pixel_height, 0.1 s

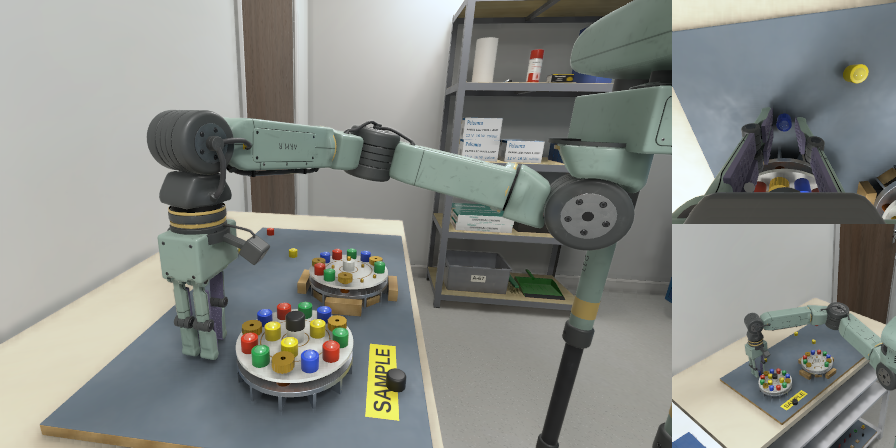R -160 273 401, 0 100 0, 24 0 97, 28. Base. Camera 315, 1 28 96, 100 -2 0

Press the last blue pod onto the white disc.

R208334040 B500500500
